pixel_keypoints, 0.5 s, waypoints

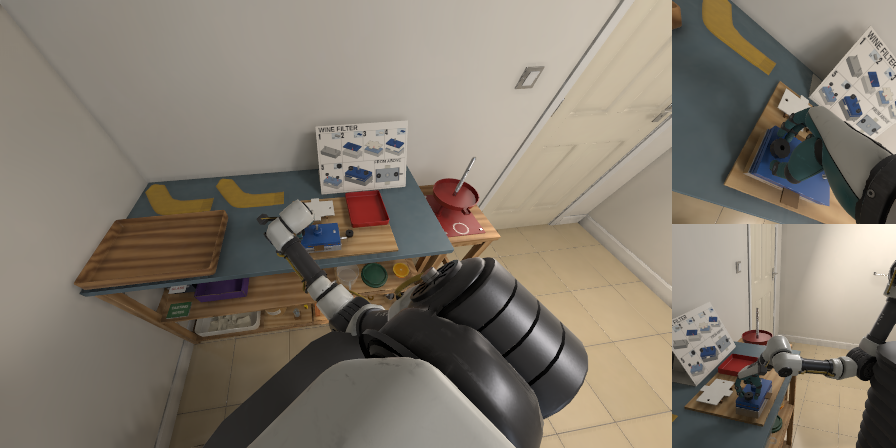R -129 28 820, -1 65 76, -8 -76 65, 38, tips 15 20 124, 24 73 125, 7 73 125, -10 40 66, -22 39 60. Base. Head -41 50. Camera 1539, 0 -64 -76

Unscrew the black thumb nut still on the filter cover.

R459475501456517507471503496t500500500i499500500m500500500r500500500l500500500 B500500500
